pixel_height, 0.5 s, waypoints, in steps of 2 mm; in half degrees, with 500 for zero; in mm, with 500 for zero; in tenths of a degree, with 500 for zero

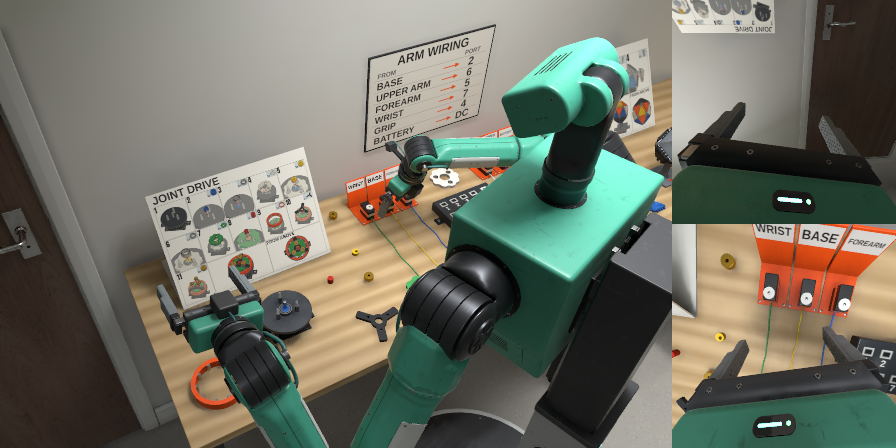R 171 1095 1240, -21 96 20, 68 -1 73, 110. L -216 732 629, -54 7 84, -84 -19 -52, 110. Base. Camera 1996, 0 69 72, 100 -1 0

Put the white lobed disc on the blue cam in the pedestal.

R433171443503536502500 L198283633500500500500 B500500500
